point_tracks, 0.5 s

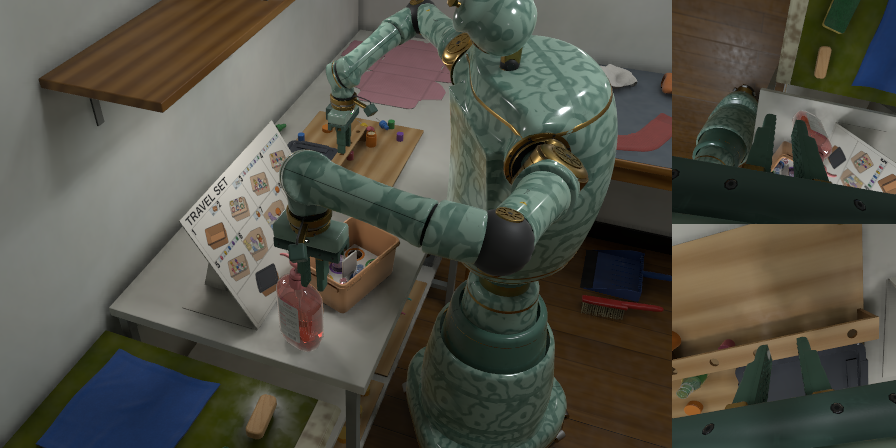R 22 -212 1845, 2 78 62, -37 58 -72, 28. L -36 93 1129, 3 78 63, -92 -23 33, 18. Base. Camera 1898, -2 -78 -63
0: (342.6, 104.7, 1.770)
1: (346.3, 140.0, 1.862)
2: (339.9, 148.8, 1.828)
10: (309.2, 222.7, 1.054)
11: (302.6, 276.3, 1.135)
12: (323.6, 282.2, 1.123)
base: (0.000, 0.000, 0.000)

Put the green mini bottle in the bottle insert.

0: (343.8, 84.4, 1.869)
1: (347.3, 118.5, 1.962)
2: (340.8, 127.0, 1.925)
10: (309.2, 222.6, 1.054)
11: (302.6, 276.2, 1.135)
12: (323.6, 282.1, 1.123)
